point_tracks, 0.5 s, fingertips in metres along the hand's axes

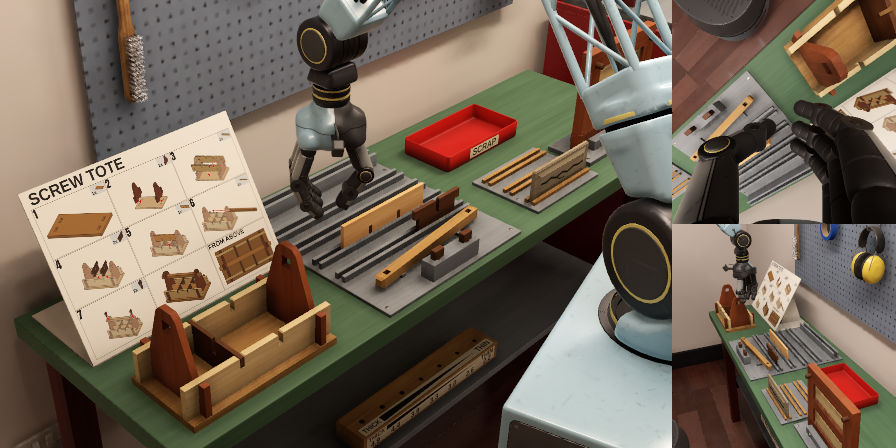R -11 -45 1663, -2 85 53, -100 2 -7, 20, tips 0 -23 176, 30 21 178, 0 21 178, -30 21 178. Camera 1043, 0 -84 -54
0: (329.6, 131.0, 1.600)
1: (340.5, 195.7, 1.664)
2: (316.3, 196.2, 1.661)
3 thumb: (0.000, -0.023, 0.176)
4 index: (0.030, 0.021, 0.178)
5 middle: (0.000, 0.021, 0.178)
6 ring: (-0.030, 0.021, 0.178)

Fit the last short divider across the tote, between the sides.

0: (378.1, 112.0, 1.684)
1: (387.1, 175.8, 1.743)
2: (364.3, 172.4, 1.752)
4 index: (0.030, 0.022, 0.178)
